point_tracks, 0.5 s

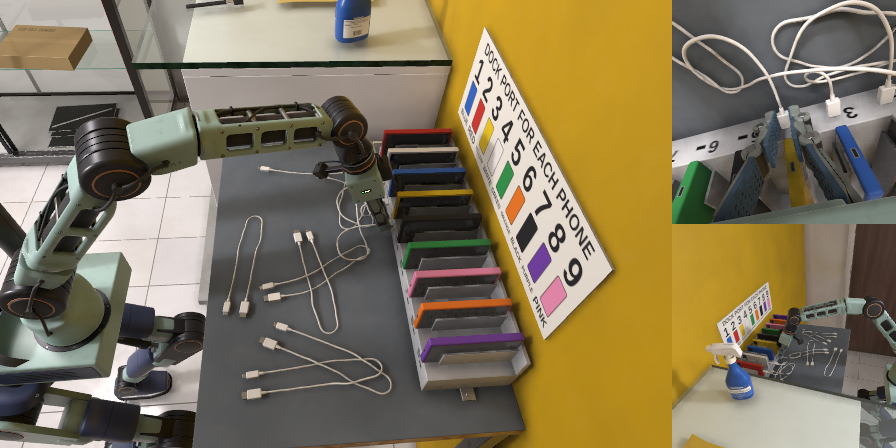R 99 -11 966, 31 56 77, -7 -79 61, 15. Base. Camera 802, 4 -61 -79
0: (366.9, 182.1, 0.874)
1: (382.8, 224.1, 0.955)
2: (380.6, 211.2, 0.976)
base: (0.000, 0.000, 0.000)

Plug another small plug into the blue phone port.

0: (367.1, 181.4, 0.872)
1: (383.4, 226.4, 0.949)
2: (380.2, 207.9, 0.979)
